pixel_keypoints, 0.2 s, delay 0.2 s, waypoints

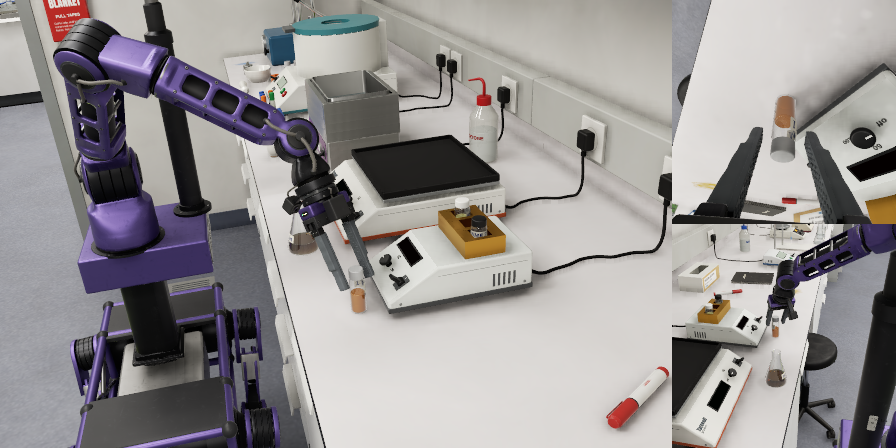R 32 87 1082, 40 92 3, 75 -34 57, 45. Camera 615, -9 -90 -44

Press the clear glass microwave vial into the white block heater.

R489482501504592500533568500
